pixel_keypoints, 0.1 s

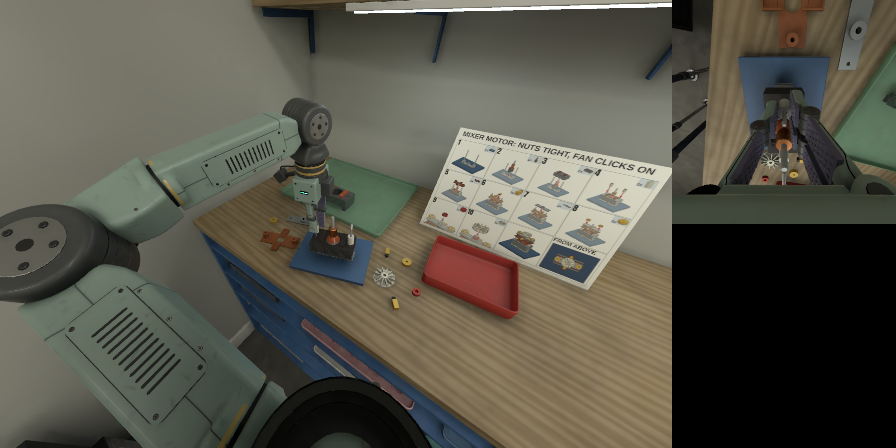R -53 -2 566, 0 74 67, 29 -64 71, 13. Base. Head 3 42. Camera 1349, 0 -74 -67

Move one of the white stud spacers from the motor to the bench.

R474420461476490471479480462 B500500500
